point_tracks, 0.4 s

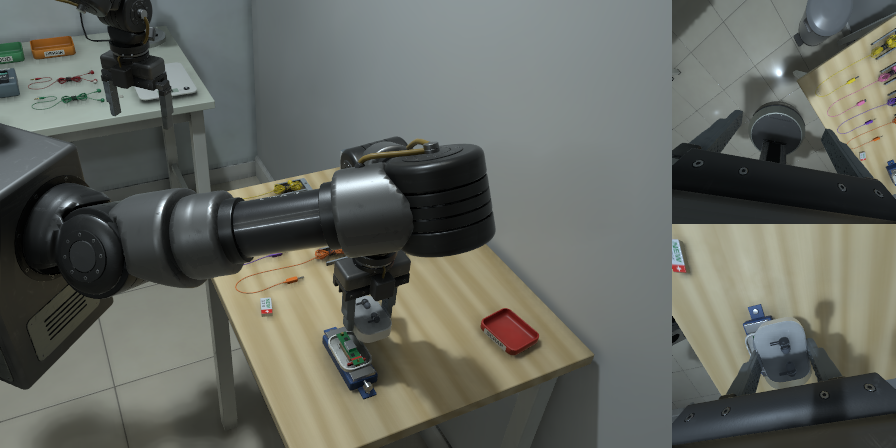R 52 150 1045, -4 79 61, 91 -23 35, 58. L -378 -211 1244, -4 79 61, 93 26 -27, 110. Camera 836, 4 -79 -61
0: (372.1, 259.4, 0.972)
1: (345.0, 321.8, 1.032)
2: (387.8, 308.4, 1.059)
10: (130.7, 55.6, 1.170)
11: (168.8, 121.5, 1.226)
12: (112.5, 107.1, 1.261)

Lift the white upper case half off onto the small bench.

0: (392.8, 256.8, 1.031)
1: (369.5, 314.8, 1.093)
2: (403.1, 304.1, 1.116)
10: (130.8, 55.6, 1.170)
11: (168.9, 121.5, 1.226)
12: (112.5, 107.1, 1.261)
